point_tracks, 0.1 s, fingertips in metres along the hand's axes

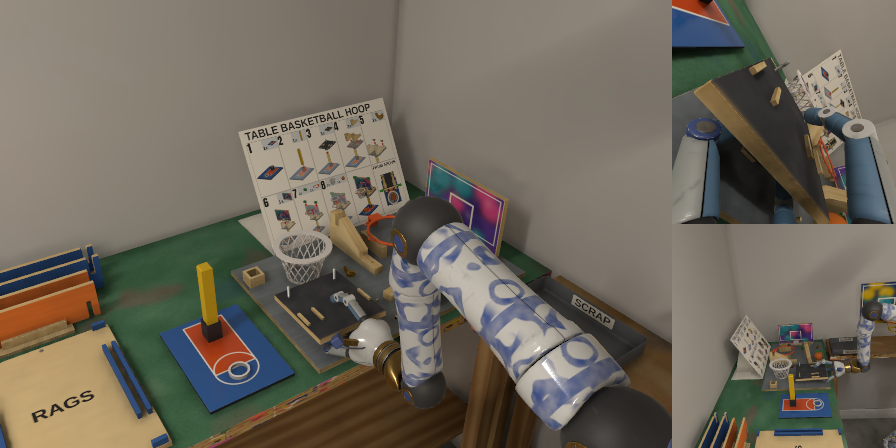R 3 177 1227, -56 -36 74, 69 -70 19, 52, tips 0 -34 146, 29 17 147, -30 17 146. Base. Camera 1657, 1 -85 -53
0: (374.1, 344.8, 1.138)
1: (323.7, 327.2, 1.220)
2: (349.2, 300.6, 1.234)
3 thumb: (0.000, -0.034, 0.146)
4 index: (0.029, 0.017, 0.147)
5 middle: (-0.030, 0.017, 0.146)
base: (0.000, 0.000, 0.000)

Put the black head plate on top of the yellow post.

0: (366.8, 338.4, 1.154)
1: (317.7, 321.7, 1.237)
2: (342.7, 295.5, 1.250)
3 thumb: (0.000, -0.033, 0.146)
